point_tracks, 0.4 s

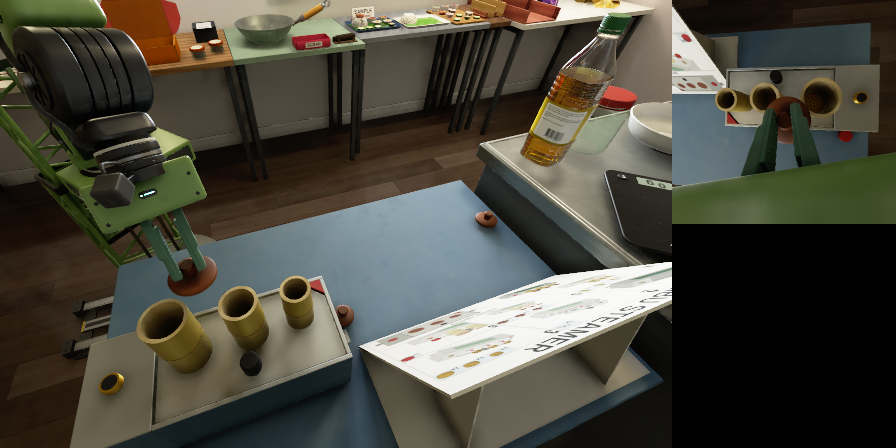R -185 65 394, 29 90 31, -84 40 -38, 18. Base. Camera 1508, -1 -69 -72
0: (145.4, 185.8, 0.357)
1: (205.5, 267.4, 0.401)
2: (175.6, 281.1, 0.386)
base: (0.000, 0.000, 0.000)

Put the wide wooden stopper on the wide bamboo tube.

0: (98.2, 210.1, 0.324)
1: (155.8, 303.2, 0.361)
2: (137.2, 310.5, 0.355)
